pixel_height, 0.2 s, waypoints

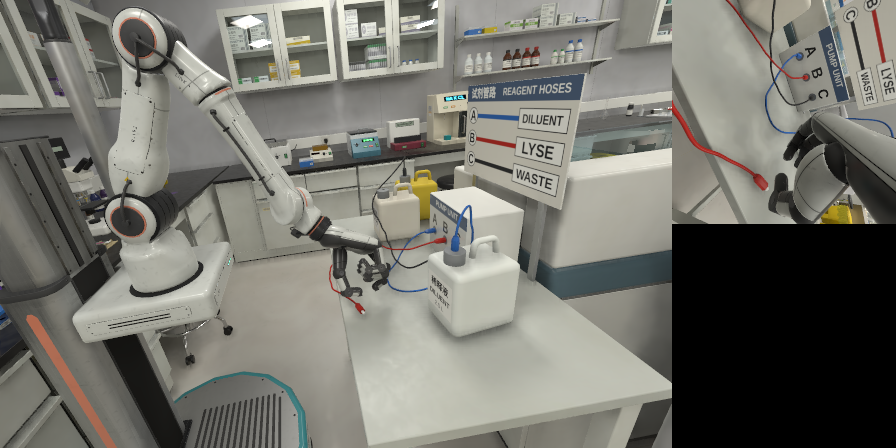R 32 453 620, 18 87 -46, 92 1 39, 13, tips 25 43 154, 25 92 156, 9 62 106, -14 57 94, -30 56 85. Base. Camera 495, -4 38 92, 99 11 0

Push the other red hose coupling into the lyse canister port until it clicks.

R368293044500500500500t500500500i500499500m500501500r500500500l501500500 B472500500
